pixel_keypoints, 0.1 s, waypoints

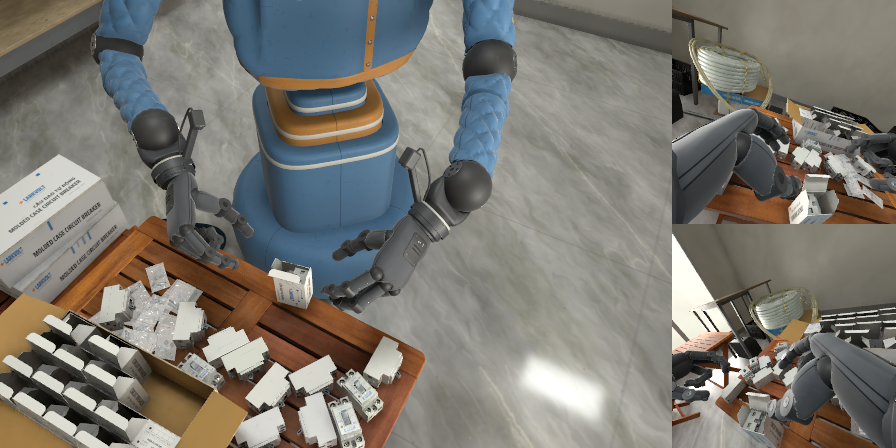R -152 35 764, 78 56 29, -30 74 -61, 31, tips 17 14 123, 26 79 125, 6 44 75, -13 41 67. L 3 71 736, -81 28 51, 13 -77 62, 50, tips 16 -14 123, 27 -80 125, 6 -80 124, -13 -40 67. Camera 764, 0 -64 -77

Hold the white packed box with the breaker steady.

R334479522409524521394565518t500499500i500500500m500500500r500500500 L572552523504552522498613518t500500500i500500500m500500500r500500500
